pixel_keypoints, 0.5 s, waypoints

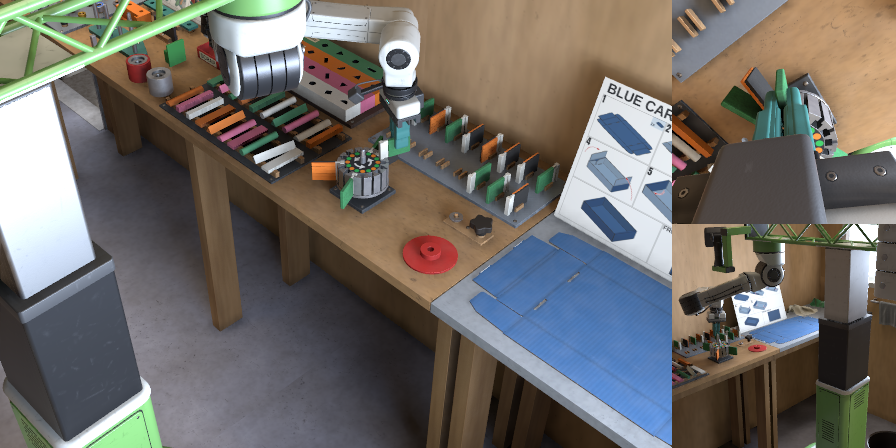R 130 -172 1800, 5 69 72, 35 66 -66, 7. Base. Camera 1161, -1 -76 -65

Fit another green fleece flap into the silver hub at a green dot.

R563304506560371502565380505 B500500500
